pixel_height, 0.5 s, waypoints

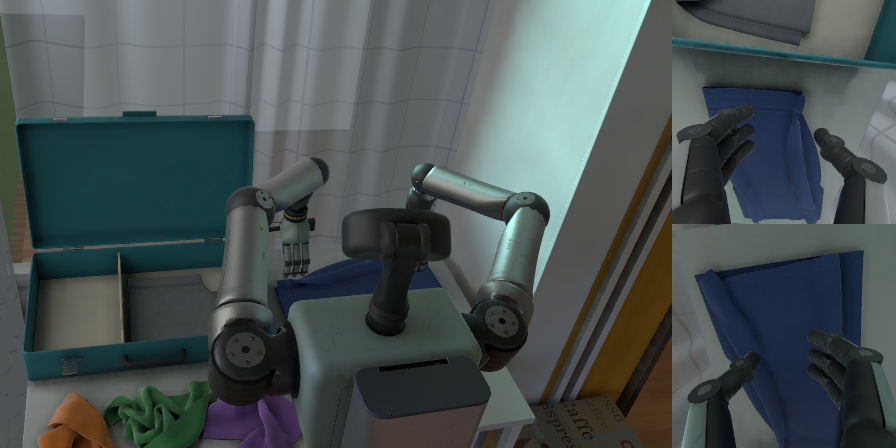R 354 1219 1524, 2 99 16, 31 15 -94, 54, tips 0 -37 145, 23 35 147, 0 35 147, -23 35 147. L 34 1195 1437, 1 100 0, -29 0 96, 69, tips 0 44 145, 23 -42 147, 0 -42 146, -23 -42 147. Base. Camera 1320, 8 59 80, 99 -13 0

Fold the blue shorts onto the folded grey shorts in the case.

R411281069480493485496t500501500i500499500m500497499r500499500 L290260125500500500501t500501500i500500500m500500500r500500500 B500500500
